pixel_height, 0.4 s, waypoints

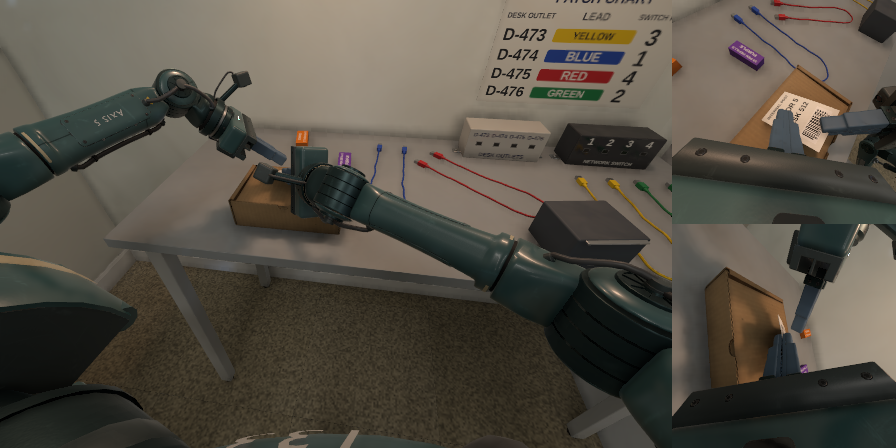R -90 303 494, -47 35 81, 4 -91 42, 0. L -117 300 554, 71 67 22, 31 -2 -95, 0. Base. Camera 413, 0 65 76, 100 0 0

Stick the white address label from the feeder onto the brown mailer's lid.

R288184092500501501500 L293166090500500500501 B500500500
